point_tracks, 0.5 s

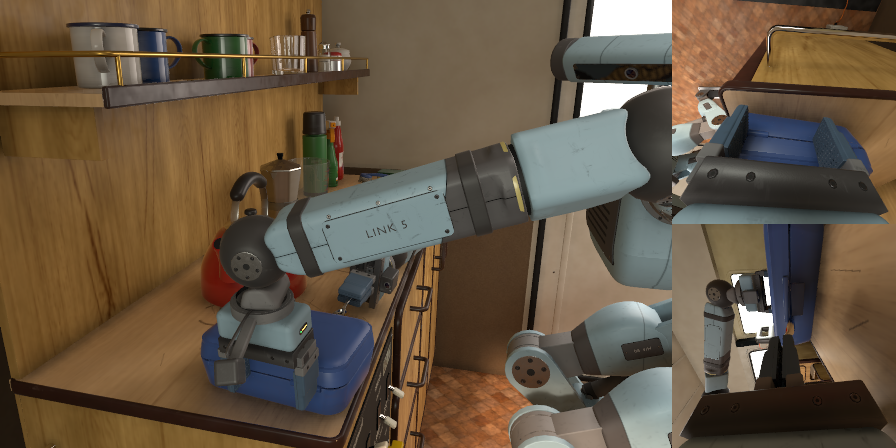R 25 111 835, -40 35 -85, -10 91 41, 3. L -76 188 628, 4 92 39, -92 -11 37, 80. Camera 1212, 0 -96 -29
0: (376.3, 262.4, 0.937)
1: (351.6, 287.4, 0.831)
2: (350.0, 299.7, 0.840)
10: (260.6, 293.7, 0.582)
11: (234.4, 372.7, 0.647)
12: (309.0, 391.3, 0.610)

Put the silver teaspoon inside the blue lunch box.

0: (376.8, 263.8, 0.923)
1: (353.3, 289.1, 0.815)
2: (350.5, 299.7, 0.824)
10: (264.1, 290.5, 0.591)
11: (239.6, 366.8, 0.659)
12: (313.1, 384.6, 0.623)
